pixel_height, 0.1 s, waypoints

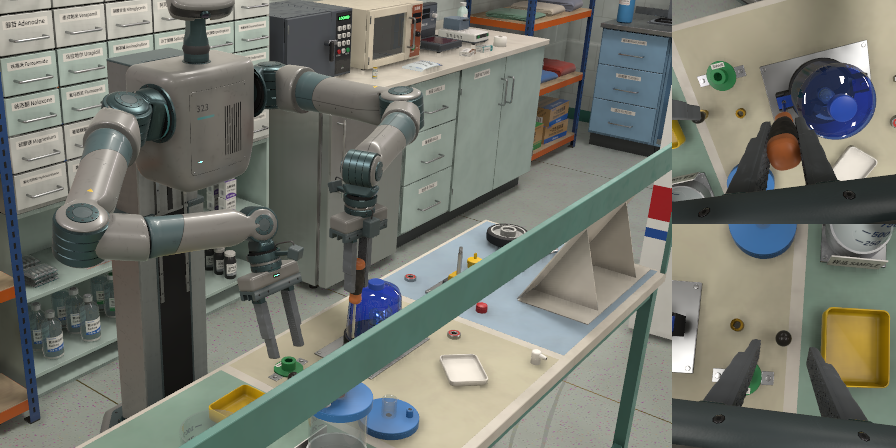R -74 917 1560, 25 94 -23, -68 0 -74, 58. L 68 829 1679, -1 100 1, 69 0 72, 29. Base. Camera 1020, 1 38 92, 100 -3 0

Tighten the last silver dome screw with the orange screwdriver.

R284345103500499500500 L355280195500405500490 B500501500
